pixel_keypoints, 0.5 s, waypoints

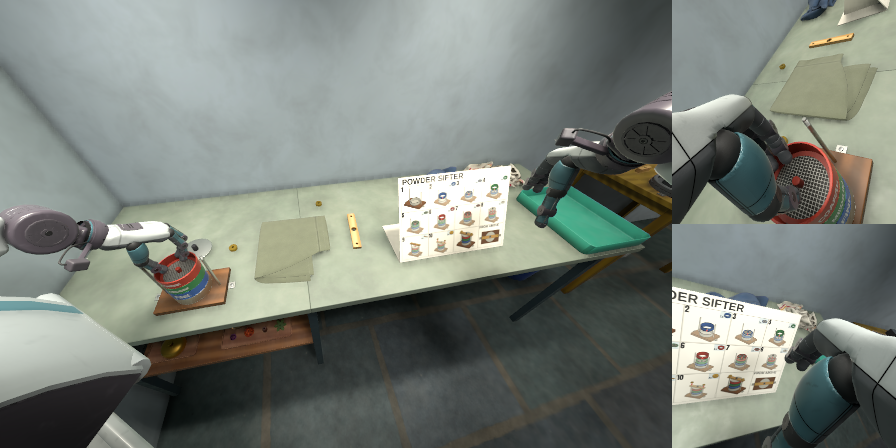R 475 -55 528, 0 71 70, 42 -64 65, 119, tips 21 -14 152, 30 130 154, 6 130 155. L -458 103 623, 0 70 71, -55 60 -59, 31, tips 22 -32 153, 30 -83 155, 6 -83 154. Base. Head 25 45. Camera 672, 0 -71 -70

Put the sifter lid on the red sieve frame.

R736393499t500500500 L309485536324540529344522534t500501500i500499499m500500500 B500500500
